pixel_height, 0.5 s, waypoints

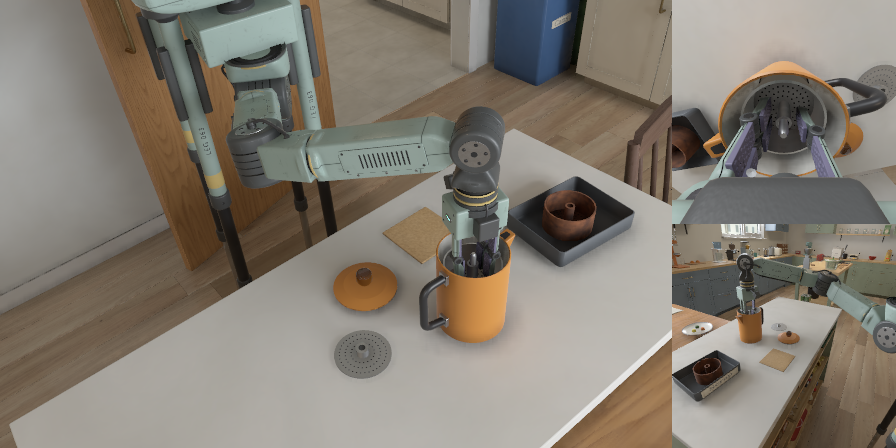R 137 728 694, 0 100 0, -96 0 -29, 32. Base. Camera 854, -8 66 75, 99 12 0

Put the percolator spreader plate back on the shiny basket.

R468240188500500500504 B500500500
